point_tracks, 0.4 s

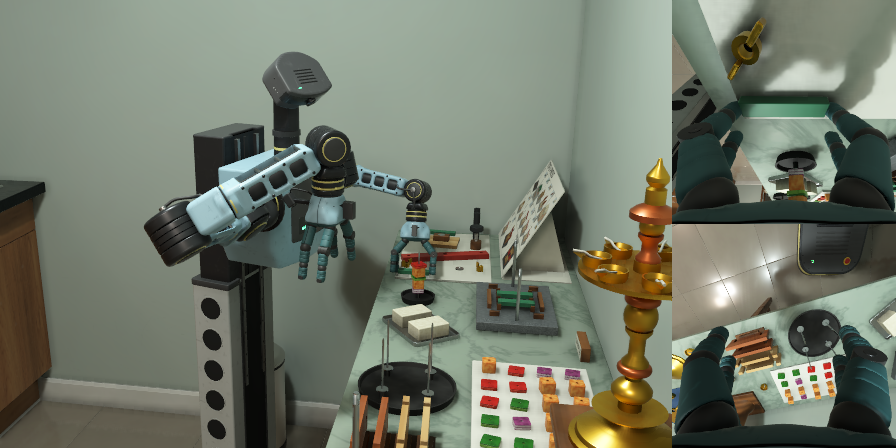R -15 72 1426, 0 96 29, 43 -26 86, 112, tips 19 -66 131, 19 66 131, -19 66 131, -19 -66 131. L 219 127 2165, -6 100 -3, 98 5 -18, 83, tips 19 49 131, 19 -50 132, -19 -57 131, -19 57 131. Base. Camera 776, 0 -96 -29
0: (326.9, 199.6, 1.392)
1: (310.6, 273.0, 1.370)
2: (342.0, 251.5, 1.483)
3: (0.019, -0.066, 0.131)
4: (0.019, 0.066, 0.131)
5: (-0.019, 0.066, 0.131)
6: (-0.019, -0.066, 0.131)
10: (414.8, 225.6, 2.169)
11: (430.7, 269.1, 2.156)
12: (394.2, 266.8, 2.174)
13: (0.019, 0.049, 0.131)
14: (0.019, -0.050, 0.132)
15: (-0.019, -0.057, 0.131)
16: (-0.019, 0.057, 0.131)
base: (0.000, 0.000, 0.000)

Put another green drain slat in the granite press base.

0: (326.6, 199.5, 1.392)
1: (310.4, 272.9, 1.370)
2: (341.8, 251.5, 1.483)
10: (428.3, 206.1, 2.131)
11: (436.8, 251.2, 2.110)
12: (407.0, 246.4, 2.150)
13: (0.019, 0.036, 0.132)
14: (0.019, -0.031, 0.132)
